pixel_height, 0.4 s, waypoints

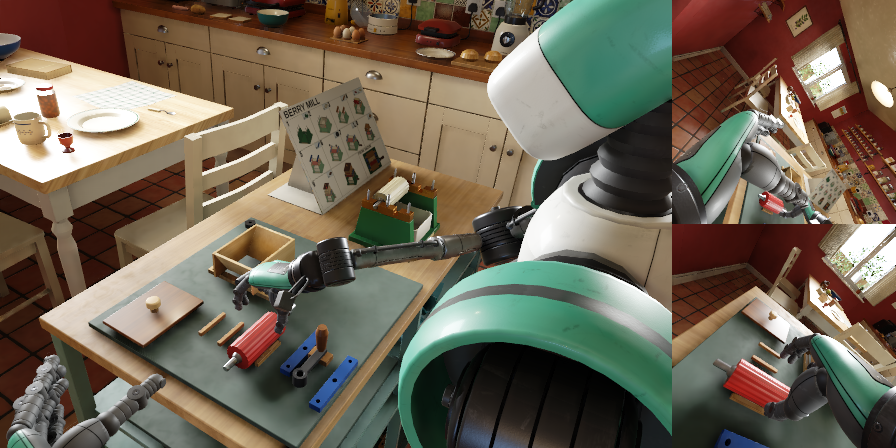R -104 643 722, -17 98 11, -83 -21 52, 70, tips 15 4 125, 24 89 125, 6 89 125, -10 40 66, -22 39 60. L -214 416 363, 22 -8 97, 97 -12 -23, 96, tips 15 12 123, 21 -106 124, 4 -106 125, -13 -107 122, -28 -104 102. Base. Camera 738, 3 52 85, 100 -5 0

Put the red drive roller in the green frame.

R257336041500500500501i500500500m500500500r500500500l500500500 L100376322 B500500500
